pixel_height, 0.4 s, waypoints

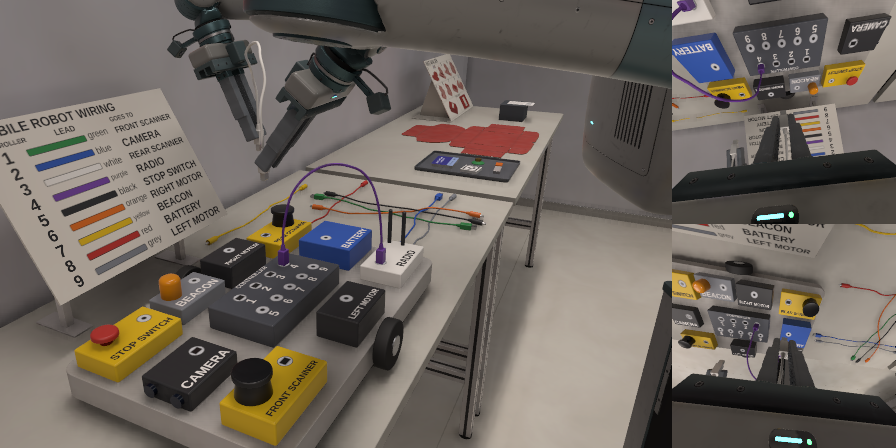R -152 237 1005, 37 91 -17, 43 0 90, 16. L -104 236 819, -56 79 26, -43 -1 -90, 16. Base. Camera 542, 0 39 92, 100 0 0

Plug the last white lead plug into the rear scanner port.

R259199170500501499484 L272235175501502501484 B500500500
